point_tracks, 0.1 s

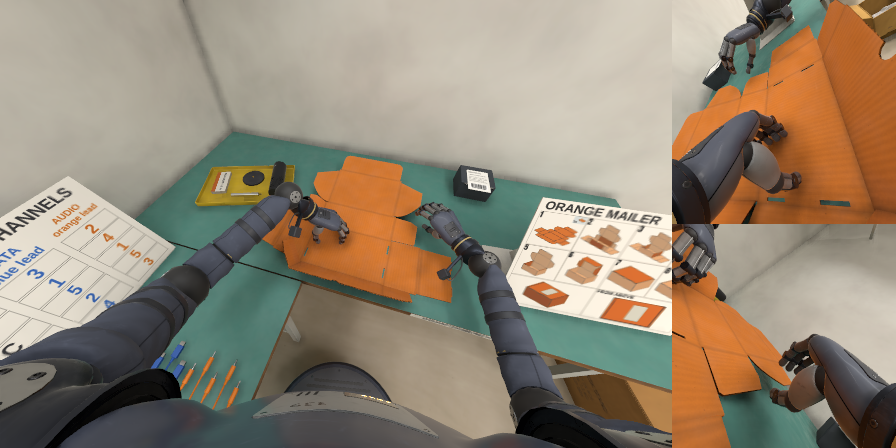R 287 -13 743, -21 -20 96, -46 -84 -28, 36, tips 15 21 125, 21 72 125, 4 72 125, -12 73 122, -27 75 109. L -21 54 741, -1 62 79, -100 4 -4, 60, tips 15 -9 124, 21 -84 126, 4 -85 125, -12 -84 122, -28 -86 109. Base. Head 5 52. Camera 631, 0 -62 -78
0: (446.3, 226.8, 0.628)
1: (424.5, 226.0, 0.751)
2: (418.6, 211.7, 0.736)
3: (0.015, 0.021, 0.125)
4: (0.021, 0.072, 0.125)
5: (0.004, 0.072, 0.125)
6: (-0.012, 0.073, 0.122)
7: (-0.027, 0.075, 0.109)
10: (328.1, 215.9, 0.646)
11: (316.6, 239.7, 0.739)
12: (340.7, 238.8, 0.742)
13: (0.015, -0.009, 0.124)
14: (0.021, -0.084, 0.126)
15: (0.004, -0.085, 0.125)
16: (-0.012, -0.084, 0.122)
17: (-0.028, -0.086, 0.109)
base: (0.000, 0.000, 0.000)
head: (0.080, 0.902)

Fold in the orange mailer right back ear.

0: (445.8, 226.3, 0.632)
1: (424.2, 225.7, 0.755)
2: (418.3, 211.4, 0.739)
10: (328.9, 218.1, 0.655)
11: (315.7, 241.4, 0.746)
12: (340.9, 240.8, 0.751)
13: (0.016, -0.010, 0.124)
14: (0.021, -0.089, 0.126)
15: (0.004, -0.088, 0.126)
